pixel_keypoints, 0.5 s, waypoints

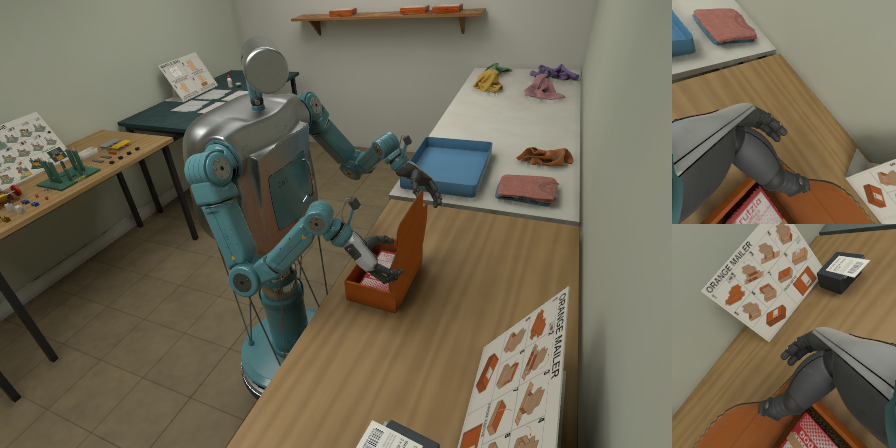R 148 85 1109, 83 6 55, 19 90 -39, 71, tips 15 4 125, 21 90 125, 4 90 125. L 284 -77 1326, 17 84 -52, -80 -19 -58, 71, tips 15 -4 124, 21 -90 126, 4 -90 125. Base. Camera 1686, -9 -83 -55

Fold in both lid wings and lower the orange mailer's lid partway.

R518534522557519509549574533t500499500i500500500m500500500 L573420489580461488588476515t500500500i500500500m500500500 B500500500
